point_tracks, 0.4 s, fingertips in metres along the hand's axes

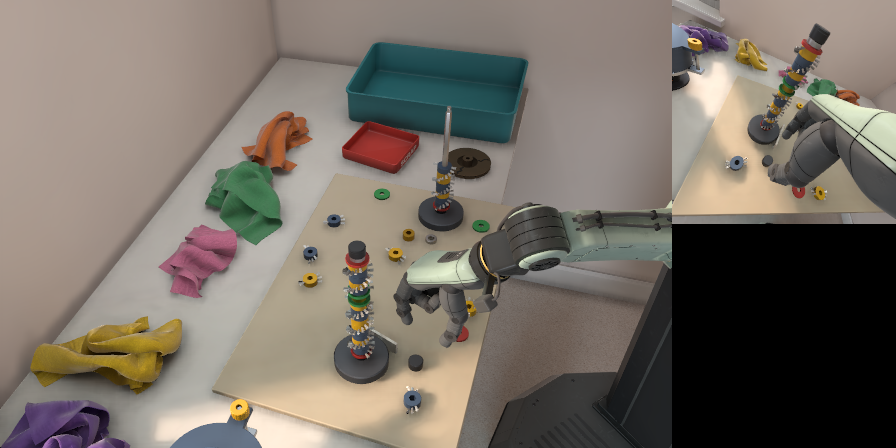R 144 162 1027, -4 81 59, -78 -40 49, 32, tips 19 21 149, 20 92 150, 8 52 90, -13 49 80. Camera 960, -5 -73 -68
0: (436.0, 267.3, 0.957)
1: (439.7, 333.3, 1.014)
2: (411.9, 317.6, 1.040)
3 thumb: (0.019, 0.021, 0.149)
4 index: (0.020, 0.092, 0.150)
5 middle: (0.008, 0.052, 0.090)
6 ring: (-0.013, 0.049, 0.080)

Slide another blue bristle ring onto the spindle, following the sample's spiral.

0: (429.5, 309.2, 0.955)
1: (438.1, 372.2, 1.012)
2: (406.1, 362.8, 1.028)
3 thumb: (0.019, 0.020, 0.149)
4 index: (0.019, 0.091, 0.150)
5 middle: (0.008, 0.052, 0.089)
